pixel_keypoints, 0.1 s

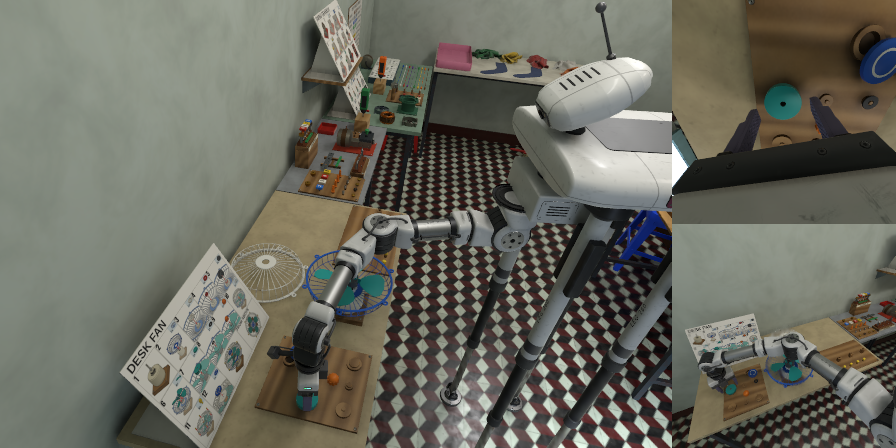R -71 417 1088, -7 78 62, -3 -62 78, 70. Base. Camera 1044, 5 -79 -61

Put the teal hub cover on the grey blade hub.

R472706501
